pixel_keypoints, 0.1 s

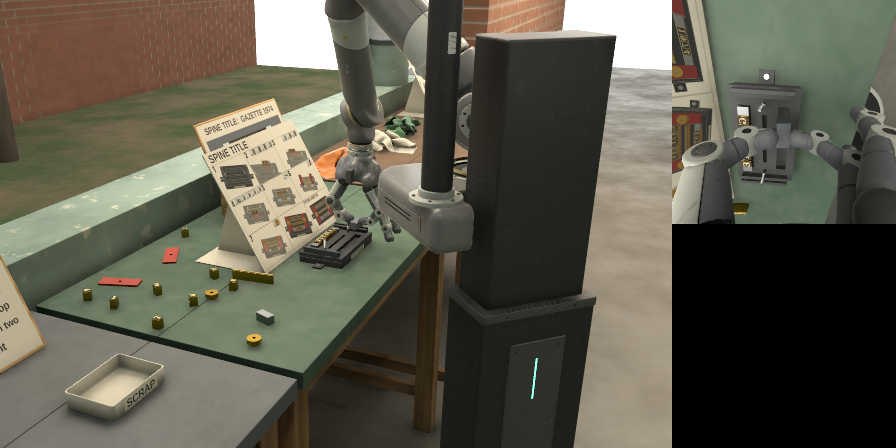R 49 -2 1715, -4 93 36, 91 18 -37, 11, tips 0 -19 157, 30 95 176, 0 15 160, -30 97 176. Base. Camera 1462, 0 -94 -35

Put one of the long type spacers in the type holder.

R521431501515499500523502503t500505497i500500500m500490495r500500500 B500500500
